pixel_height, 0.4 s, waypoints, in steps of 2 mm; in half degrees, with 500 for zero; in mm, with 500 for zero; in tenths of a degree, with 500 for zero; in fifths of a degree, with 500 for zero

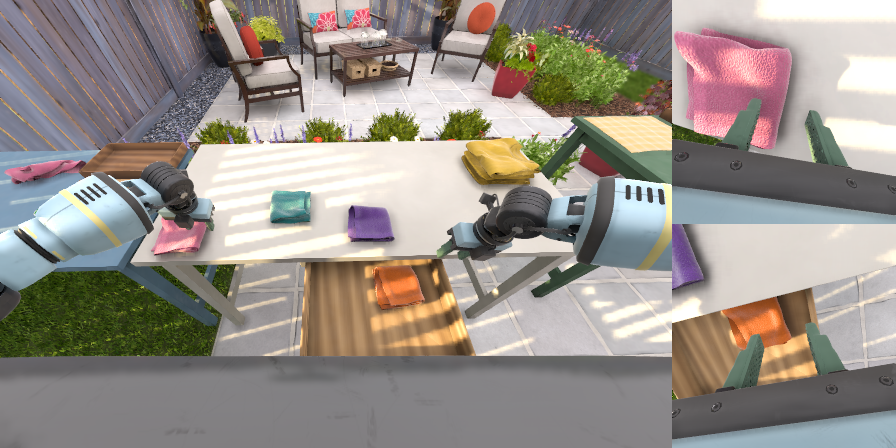R 295 502 302, -16 97 18, 99 16 1, 48. L -399 527 412, -20 96 20, 98 19 8, 51. Base. Head 0 52. Camera 1362, 0 78 62, 100 0 0

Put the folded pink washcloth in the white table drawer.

R451253430 L200231404500497499500 E501500
